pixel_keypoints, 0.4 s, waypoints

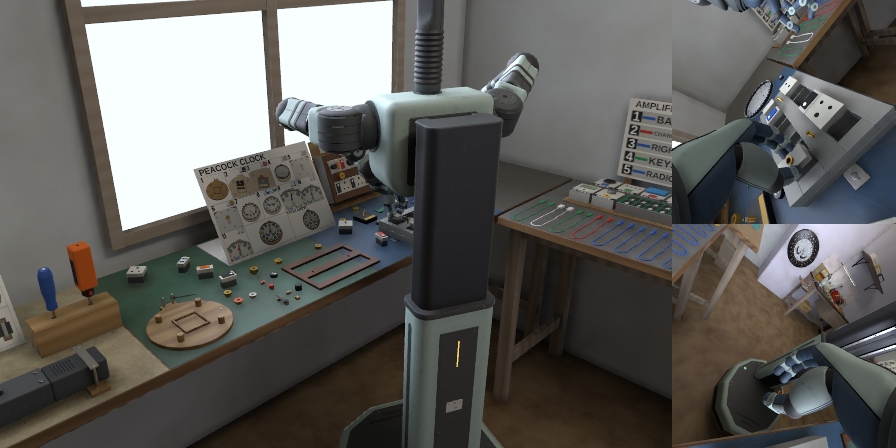R 457 -69 1852, 3 92 40, 13 39 -91, 24, tips 12 21 105, 20 58 105, 5 57 105, -8 34 55. L 188 -34 1892, 5 91 41, -73 31 -61, 16, tips 12 -25 104, 21 -54 105, 6 -54 105, -8 -36 47. Base. Camera 800, -2 -92 -40

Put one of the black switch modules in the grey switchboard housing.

R647411500t500500500i500500500m500500500r500500500 L557432501556486503560483498t504470486i497516494m498515493r500500500 B500500500
